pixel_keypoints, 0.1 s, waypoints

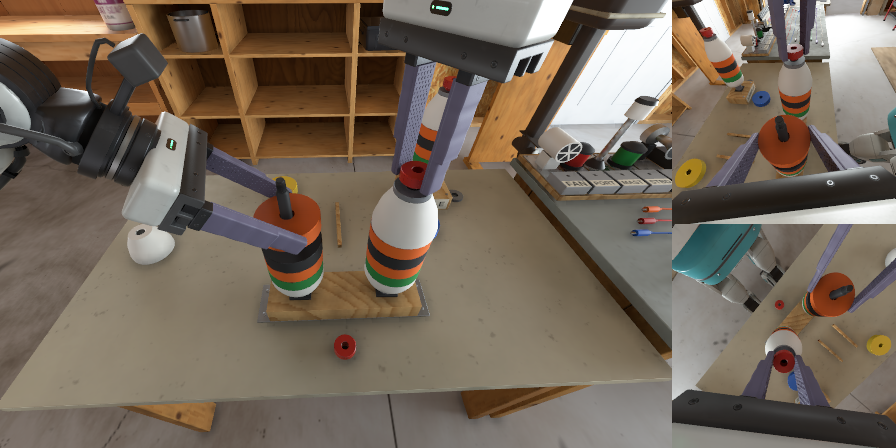R 95 -61 308, 0 69 73, -57 -60 56, 37. L -66 -10 354, 68 32 65, 30 69 -66, 88. Base. Head 0 46. Camera 490, 0 -69 -72

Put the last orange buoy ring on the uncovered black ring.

R610247504586439506573407499 L367451554459542557447470528 B500500500 E498500
